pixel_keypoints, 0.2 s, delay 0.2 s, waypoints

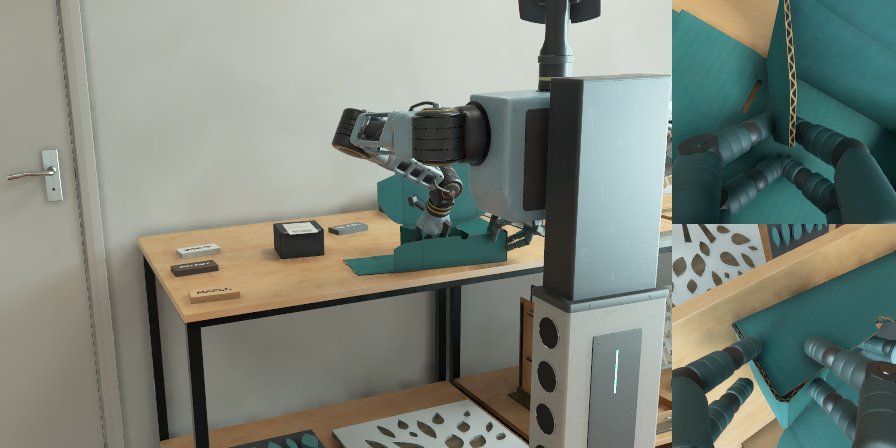R 416 34 1896, -55 62 56, -83 -45 -32, 31, tips 19 -24 130, 19 23 130, -19 27 130, -19 -33 131. L 232 69 1945, -14 77 62, 73 -34 59, 0, tips 19 1 129, 19 -12 130, -19 -7 126, -19 2 128. Base. Camera 545, -3 -97 -23

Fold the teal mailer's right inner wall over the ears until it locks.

R670466506668525503654527507t500505500i500493499m500491499r500507499 L599493501592543502585549500t500482488i500530482m500524487r500474482 B500500500
